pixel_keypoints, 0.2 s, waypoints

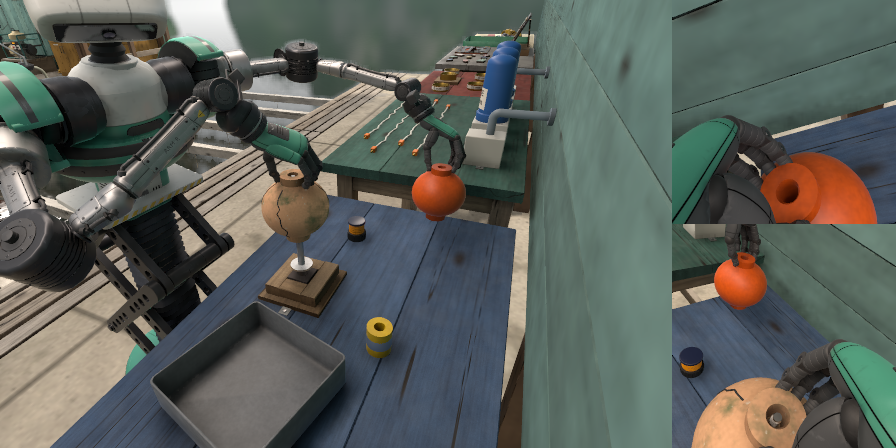R -87 -98 762, 1 64 77, 100 -7 5, 45, tips 14 16 124, 21 77 126, 4 77 125, -12 71 122, -28 72 109. L 280 -151 1001, -4 97 25, -97 -9 21, 44, tips 15 -18 124, 21 -78 125, 4 -76 126, -12 -69 122, -28 -71 109. Base. Camera 1335, -3 -85 -53

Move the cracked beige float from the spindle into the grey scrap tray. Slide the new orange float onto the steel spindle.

R447312463441395468466393467t503522495i499485497m500495499r500499500l500499500 L609336493594406492614407495t503465489i499523494m501515496r500500500l500500500 B500500500
